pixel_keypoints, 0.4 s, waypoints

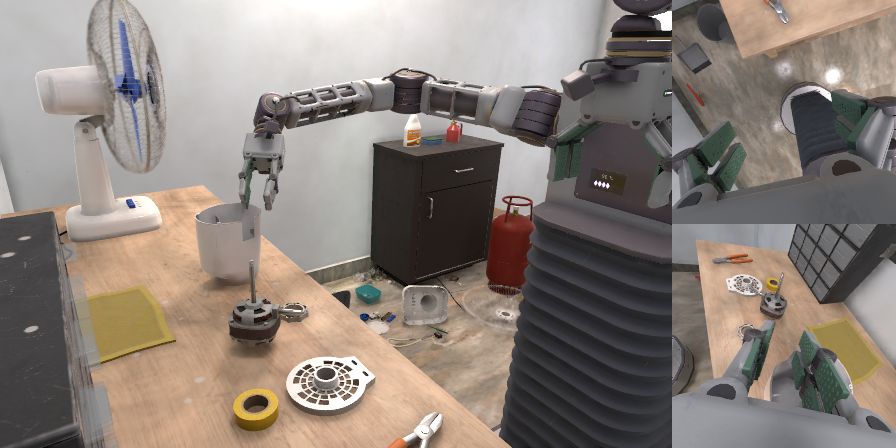R -160 -57 956, -6 84 -54, -100 -6 1, 35. L 331 -41 575, 1 93 36, -51 -31 80, 112. Camera 490, 0 -93 -36

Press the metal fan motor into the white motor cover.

R435374435434455446405449462 L792295500721429500827470500
